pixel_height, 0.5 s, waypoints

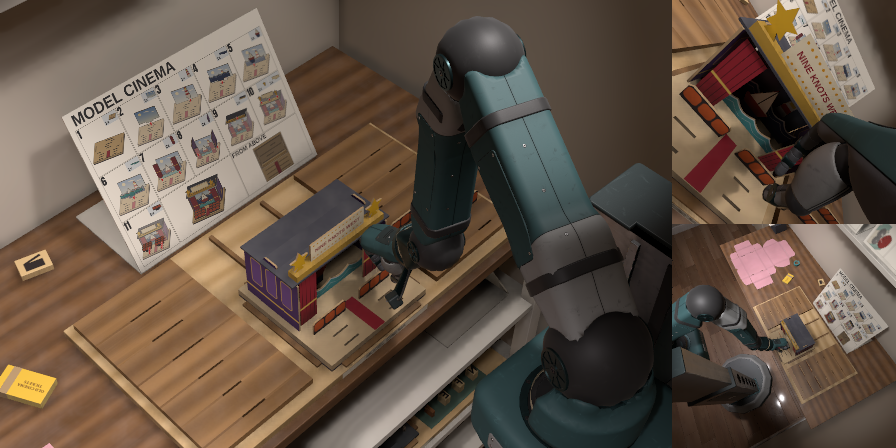R 81 1278 1103, 15 96 22, -67 -7 74, 6, tips 15 32 125, 15 62 126, 6 44 73. Base. Camera 1380, 0 73 69, 100 0 0

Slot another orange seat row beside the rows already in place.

R388269101500500500499t500500499i500500500m500500500 B400500500
